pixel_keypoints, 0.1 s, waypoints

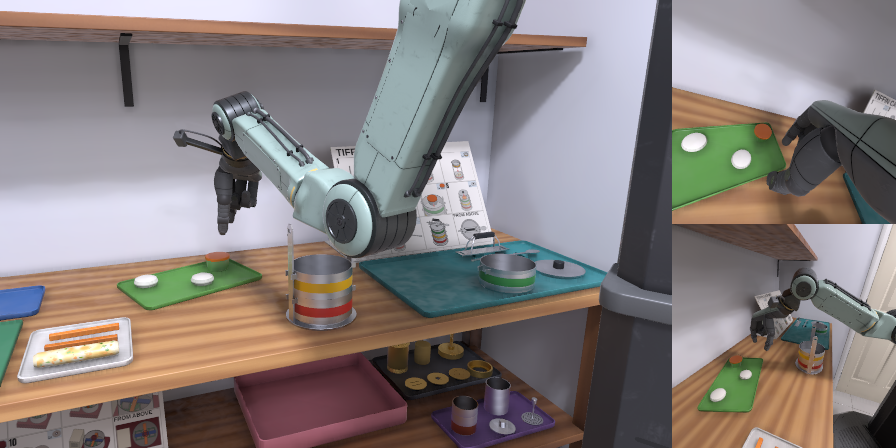R -222 -8 1096, -17 94 30, 2 -30 95, 33, tips 20 20 149, 20 91 150, 8 52 89, -13 48 79. Base. Camera 433, 1 -97 -26

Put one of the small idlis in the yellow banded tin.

R384428520375517523380505517t500505499i500495499m500500499r499500500
